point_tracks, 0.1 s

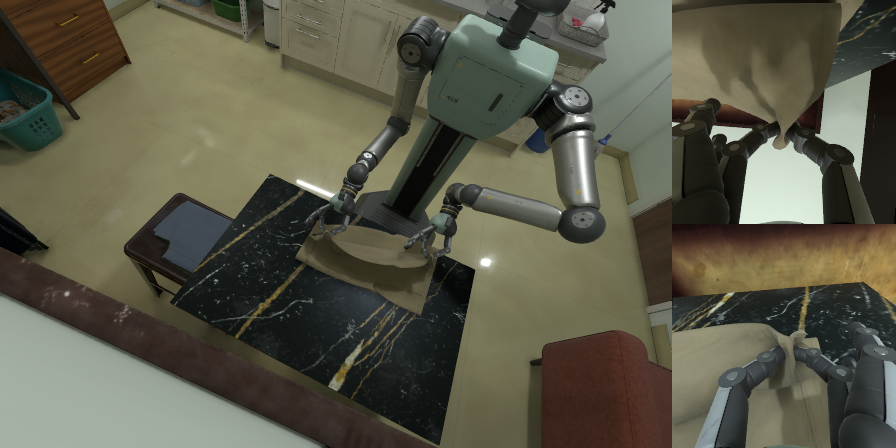R -26 30 1022, -44 88 -17, -90 -43 9, 1, tips 0 -6 143, 23 78 145, 0 13 144, -23 78 145. L 313 104 993, -44 88 -14, 90 43 -9, 0, tips 0 9 143, 23 -78 145, 0 -8 146, -23 -77 145. Base. Camera 1709, 15 -50 -85
0: (342.7, 201.3, 1.042)
1: (330.0, 233.1, 1.021)
2: (324.6, 230.5, 1.023)
3: (0.000, -0.006, 0.143)
4: (0.023, 0.078, 0.145)
5: (0.000, 0.013, 0.144)
6: (-0.023, 0.078, 0.145)
10: (443.4, 222.2, 1.010)
11: (432.0, 255.5, 0.992)
12: (426.4, 252.8, 0.994)
13: (0.000, 0.009, 0.143)
14: (0.023, -0.078, 0.145)
15: (0.000, -0.008, 0.146)
16: (-0.023, -0.077, 0.145)
base: (0.000, 0.000, 0.000)

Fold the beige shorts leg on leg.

0: (343.0, 201.6, 1.053)
1: (330.4, 232.8, 1.028)
2: (325.1, 230.3, 1.030)
3: (0.000, 0.019, 0.127)
5: (0.000, -0.023, 0.122)
10: (441.8, 222.2, 1.032)
11: (431.1, 254.7, 1.009)
12: (425.7, 252.1, 1.011)
13: (0.000, -0.017, 0.128)
15: (0.000, 0.031, 0.117)
16: (-0.023, -0.078, 0.145)
